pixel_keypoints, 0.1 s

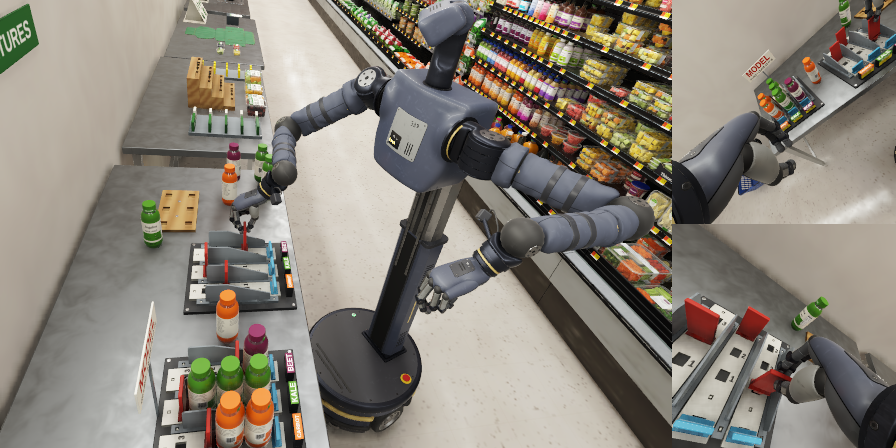R -278 13 1265, -16 81 57, -98 -8 -15, 3, tips 14 37 125, 24 54 126, 7 56 125, -10 43 56, -22 42 51. L 203 167 856, -15 79 59, 98 2 21, 18, tips 15 -30 124, 24 -64 125, 6 -63 125, -10 -41 66, -21 -39 59. Base. Camera 921, 16 -79 -59

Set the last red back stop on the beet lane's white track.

R410457502410506502405506503t503519493i498490496m499492496r500500500l501499500 L615555500606619501587620499t500501500i500500500m500500500r500500500l500500500
